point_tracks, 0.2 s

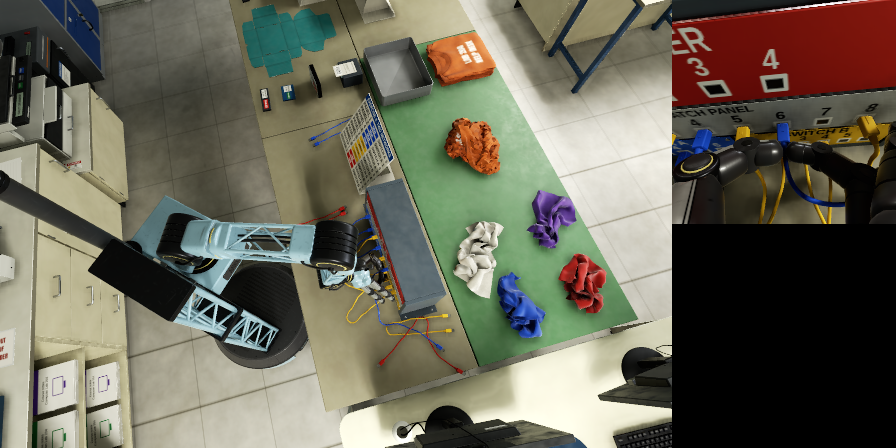R 193 196 1581, 80 0 60, 19 95 -25, 2, tips 0 -13 155, 30 120 161, 0 12 157, -30 120 161. Camera 1659, -5 -37 -93
0: (359.2, 272.2, 1.509)
1: (380.4, 267.3, 1.584)
2: (381.5, 272.4, 1.578)
3: (0.000, -0.013, 0.155)
4: (0.030, 0.120, 0.161)
5: (0.000, 0.012, 0.157)
6: (-0.030, 0.120, 0.161)

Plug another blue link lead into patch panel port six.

0: (360.2, 272.1, 1.510)
1: (381.3, 267.4, 1.585)
2: (382.4, 272.2, 1.580)
3: (0.000, -0.014, 0.156)
4: (0.030, 0.119, 0.162)
5: (0.000, 0.010, 0.158)
6: (-0.030, 0.118, 0.162)
